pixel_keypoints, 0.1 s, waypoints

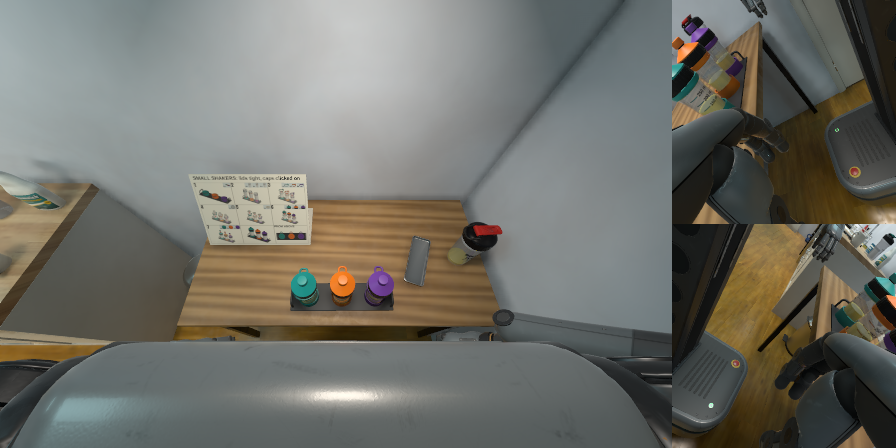R 327 386 671, 1 52 85, -99 -9 6, 43, tips 16 17 123, 26 76 125, 6 77 125, -13 40 67. L -362 403 673, 0 53 85, -97 21 -14, 80, tips 17 2 124, 28 -95 125, 6 -95 125, -17 -96 121. Base. Head 0 58. Camera 1650, 0 -53 -85

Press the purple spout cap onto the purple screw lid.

R633706520626708515601702519t500500500i500501500m500500500r500500499 L358697500361706499399690501t500501500i500500500m500500500r500500500 B500500500 E497499
